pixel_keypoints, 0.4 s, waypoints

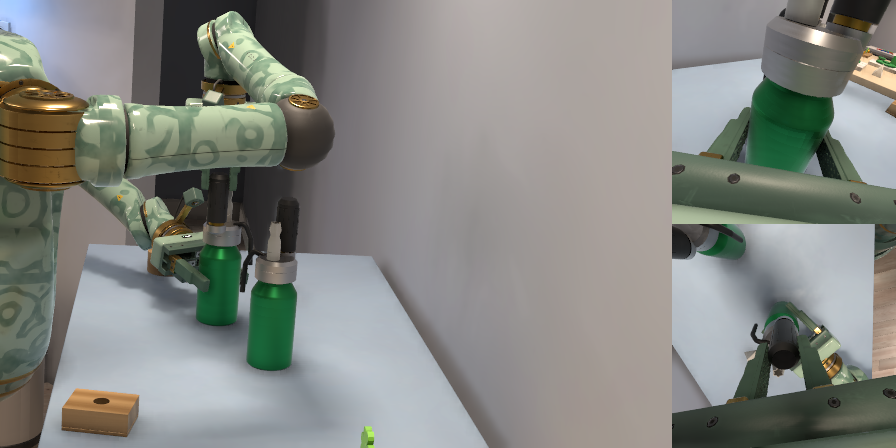R -176 -64 1659, -9 96 25, -99 -5 -15, 30. L -178 87 1719, 64 42 -64, -74 10 -67, 65. Base. Camera 1457, 9 -96 -25

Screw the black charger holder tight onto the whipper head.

R388320500403439500364435500 L344532499366586501404576497 B500500500
